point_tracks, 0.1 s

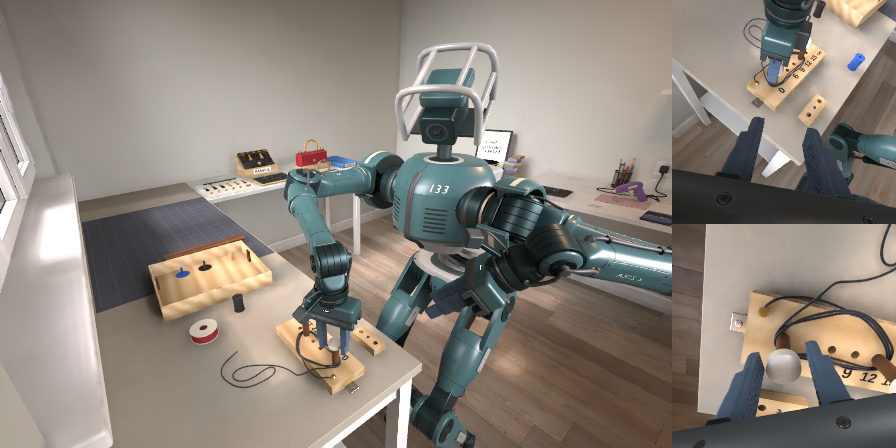R -5 260 723, 3 91 40, -90 -15 42, 40. L 181 144 607, -66 50 56, 41 -39 83, 38. Base. Camera 604, -3 -92 -39
0: (330.6, 297.7, 0.674)
1: (345.6, 348.0, 0.710)
2: (320.5, 339.6, 0.735)
10: (496.5, 274.6, 0.540)
11: (437.4, 293.5, 0.631)
12: (432.3, 312.1, 0.583)
base: (0.000, 0.000, 0.000)

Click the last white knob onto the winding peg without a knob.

0: (331.0, 296.8, 0.674)
1: (345.9, 347.2, 0.710)
2: (320.8, 338.9, 0.735)
10: (496.7, 274.3, 0.541)
11: (437.6, 293.2, 0.631)
12: (432.5, 311.8, 0.583)
